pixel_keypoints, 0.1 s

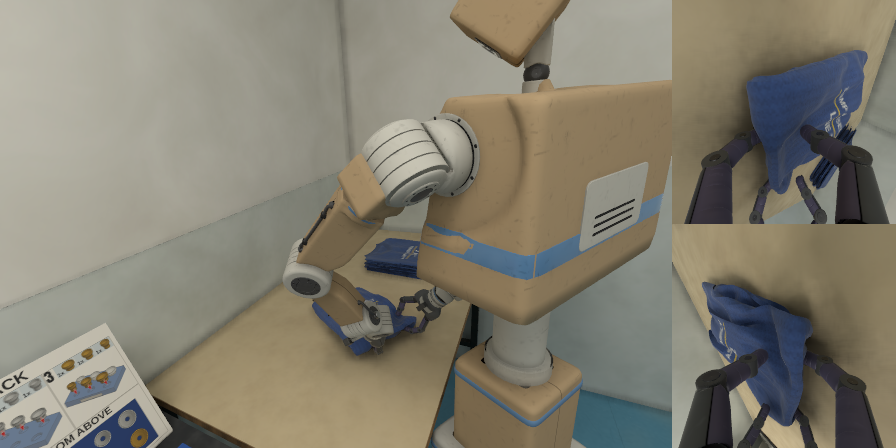R 216 307 1099, -50 59 63, 45 80 -40, 36, tips 0 -26 146, 0 26 147. L 100 338 1035, 0 45 90, -45 -80 40, 36, tips 0 27 146, 0 -26 146. Base. Camera 692, -9 -95 -31

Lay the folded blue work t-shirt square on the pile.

R591616502562631500570651503t500504500i500495500 L536656500529655498536677502t500496500i500504500 B500500500
